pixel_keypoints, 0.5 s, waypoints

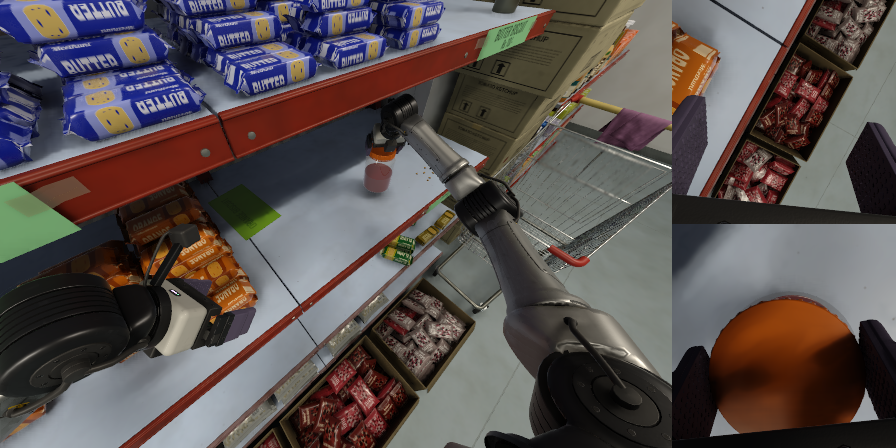R 158 -259 765, -5 21 98, 99 -8 7, 91. L -183 130 357, 33 21 92, 87 31 -38, 94. Camera 614, 0 -63 -78

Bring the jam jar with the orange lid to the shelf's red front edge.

R592365457562396470593397458 L299638502
